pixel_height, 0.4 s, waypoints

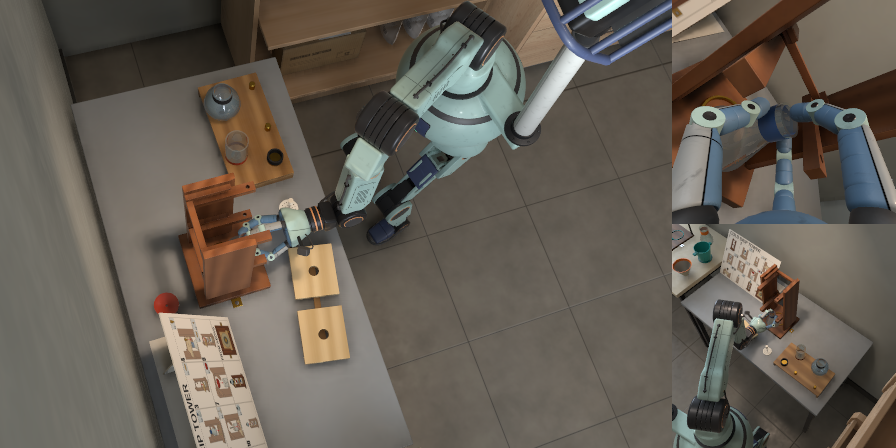R 46 1807 565, -94 12 -33, -34 -51 79, 29, tips 0 -25 146, 13 8 142, -24 14 147. Base. Camera 1945, 13 94 32, 99 -14 0

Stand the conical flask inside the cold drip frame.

R229245136500500500485t500509497i500500500m510489495
